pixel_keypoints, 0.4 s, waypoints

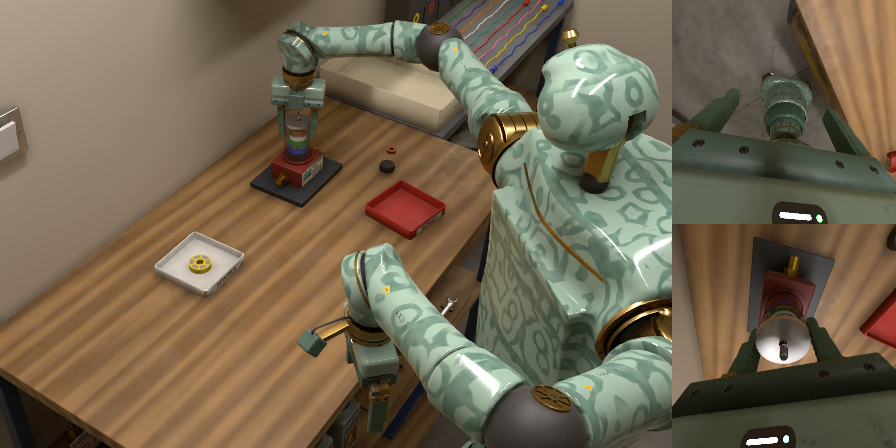R -84 -207 1763, -5 77 64, 100 9 -3, 57. L 39 226 1102, -4 76 64, -22 -64 74, 110. Base. Camera 1118, 4 -76 -64

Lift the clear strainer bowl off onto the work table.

R462279495447349495475354495 L533655500 B500500500
